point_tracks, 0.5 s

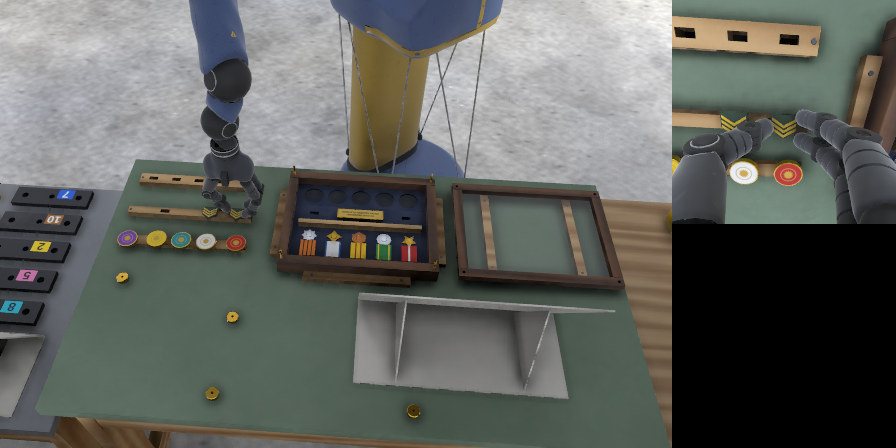R -236 -42 1382, -1 63 78, 100 6 -4, 25, tips 0 -25 177, 15 23 178, -15 23 178. Base. Camera 1094, 1 -63 -78
0: (228.5, 169.7, 1.289)
1: (225.7, 204.5, 1.383)
2: (244.7, 205.7, 1.381)
3: (0.000, -0.025, 0.177)
4: (0.015, 0.023, 0.178)
5: (-0.015, 0.023, 0.178)
base: (0.000, 0.000, 0.000)

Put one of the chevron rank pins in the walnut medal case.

0: (228.9, 170.0, 1.290)
1: (231.4, 205.1, 1.384)
2: (239.8, 205.6, 1.383)
3: (0.000, -0.014, 0.177)
4: (0.015, 0.013, 0.178)
5: (-0.015, 0.015, 0.178)
